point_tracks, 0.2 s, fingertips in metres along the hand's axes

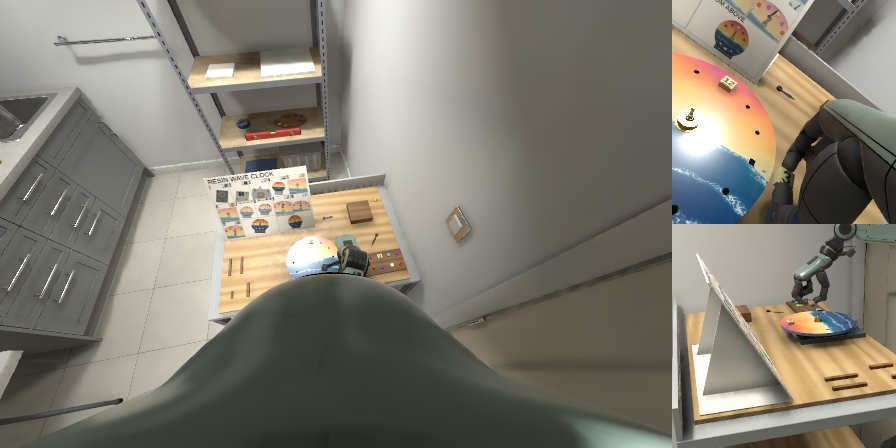R 27 136 968, 1 53 85, -12 -84 53, 6, tips 22 38 128, 24 72 130, 8 54 76, -14 52 68. Base. Camera 968, 0 -53 -85
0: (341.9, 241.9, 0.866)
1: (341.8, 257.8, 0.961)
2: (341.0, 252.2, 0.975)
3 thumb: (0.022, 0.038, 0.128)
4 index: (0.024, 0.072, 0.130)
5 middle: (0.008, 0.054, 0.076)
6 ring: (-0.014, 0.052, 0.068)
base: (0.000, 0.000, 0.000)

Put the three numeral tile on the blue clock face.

0: (333.5, 240.2, 0.871)
1: (333.9, 255.5, 0.968)
2: (333.3, 251.2, 0.978)
3 thumb: (0.023, 0.044, 0.125)
4 index: (0.025, 0.065, 0.128)
5 middle: (0.008, 0.053, 0.076)
